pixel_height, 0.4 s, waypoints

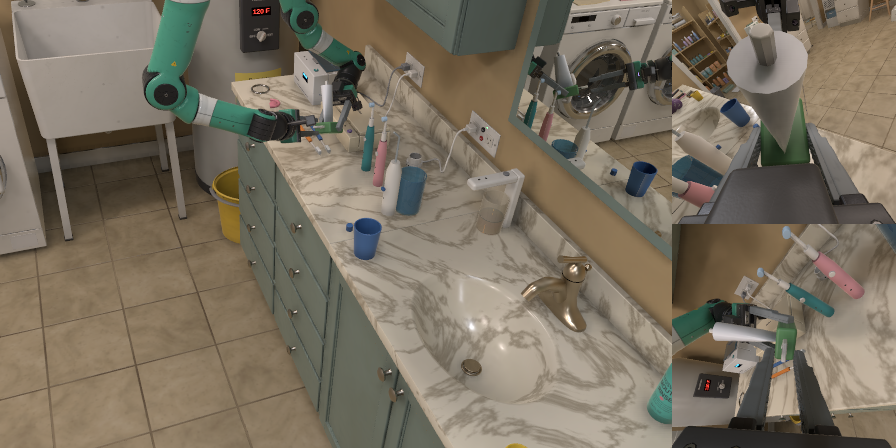R 3 879 1503, 50 42 76, 11 84 -54, 22. L 48 916 1570, -25 36 -90, -85 36 38, 50. Base. Camera 1070, 4 62 78, 100 -7 0

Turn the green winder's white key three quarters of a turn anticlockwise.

R317126182500501500500 L329126154500500500490 B500500500
